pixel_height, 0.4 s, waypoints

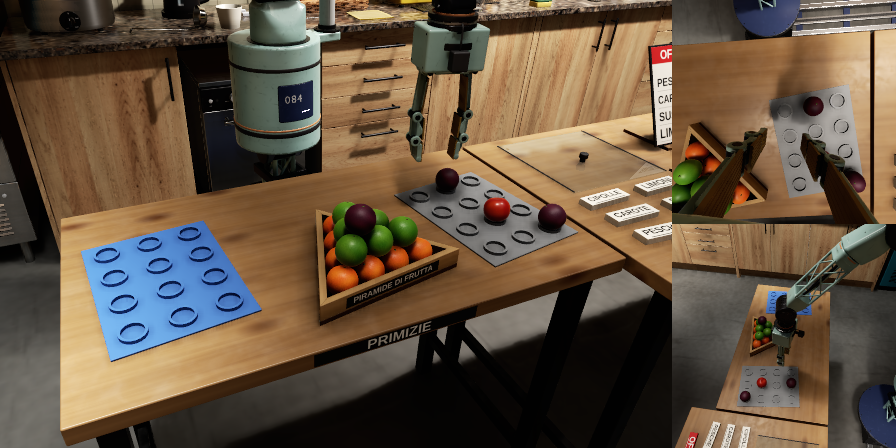R 213 443 1009, -1 100 -1, 98 1 21, 67. Base. Camera 591, 1 53 85, 100 -2 0

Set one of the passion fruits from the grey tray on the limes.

R450155090501501499500 B500500500
